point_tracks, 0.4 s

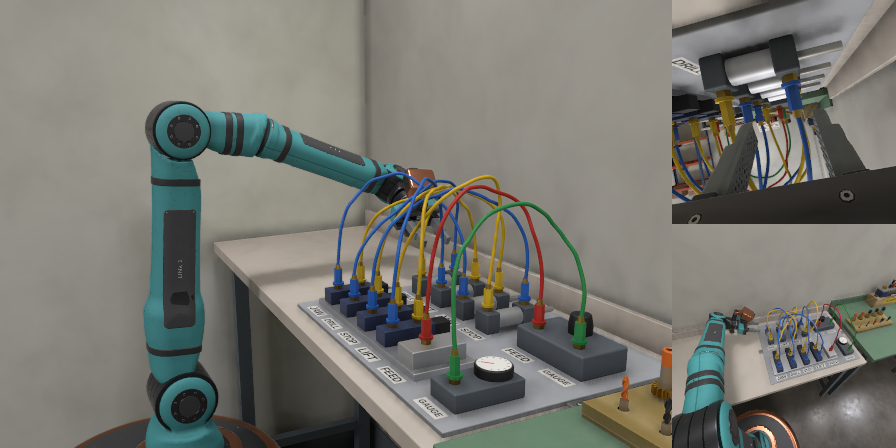R 222 35 1446, 36 60 -71, 92 -11 37, 50. Camera 453, -2 -98 -21
0: (409.7, 207.4, 1.532)
1: (419.6, 240.4, 1.433)
2: (446.4, 236.7, 1.459)

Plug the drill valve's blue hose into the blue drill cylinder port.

0: (383.5, 180.7, 1.554)
1: (388.6, 219.6, 1.473)
2: (415.2, 216.6, 1.499)
